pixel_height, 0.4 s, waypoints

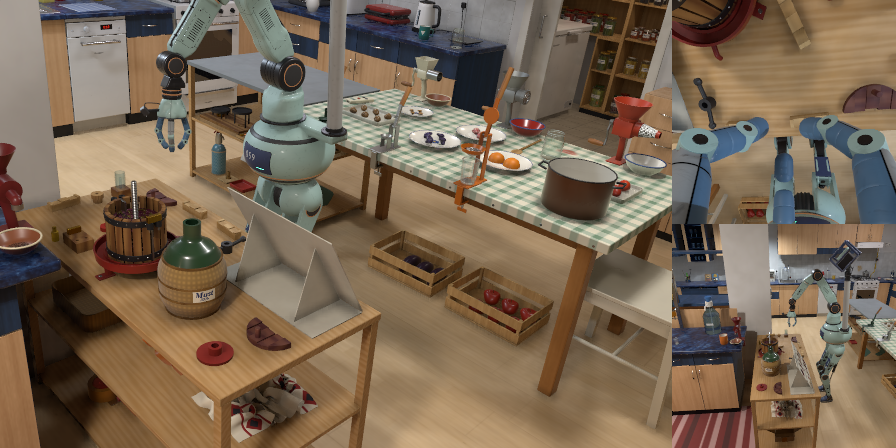R -454 740 1969, 1 99 -10, -14 10 99, 33, tips 0 -24 147, 21 12 147, -21 12 147. Base. Camera 1021, 4 44 90, 100 -8 0

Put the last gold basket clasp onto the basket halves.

R133170213493473512505t500498500i503501500m498501500 B500500500
